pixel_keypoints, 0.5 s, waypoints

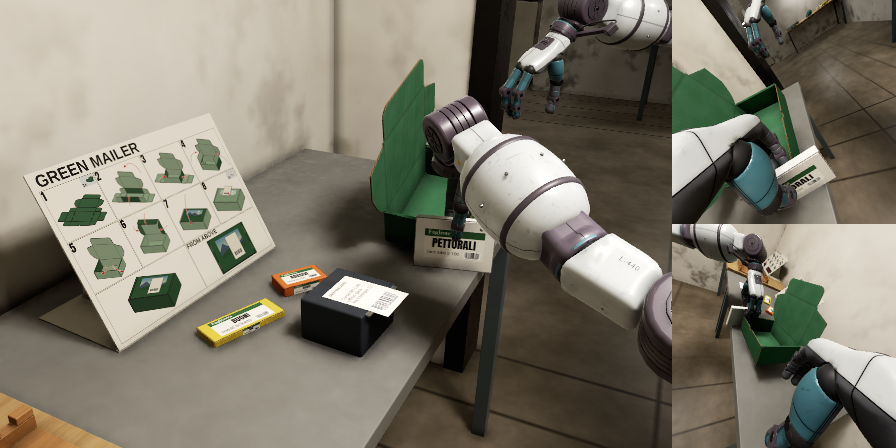R 458 -270 1483, -1 90 43, -92 16 -35, 80, tips 21 8 153, 29 109 155, 6 108 154. L 230 0 1205, -2 90 44, -20 43 -88, 31, tips 21 -31 153, 29 -80 153, 6 -85 154. Base. Camera 596, 0 -91 -42

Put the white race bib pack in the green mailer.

R701248501711323501675330500t500501500i500501500m500500500 L626418507619517501620497508t500499500i502483504m500496501 B500500500
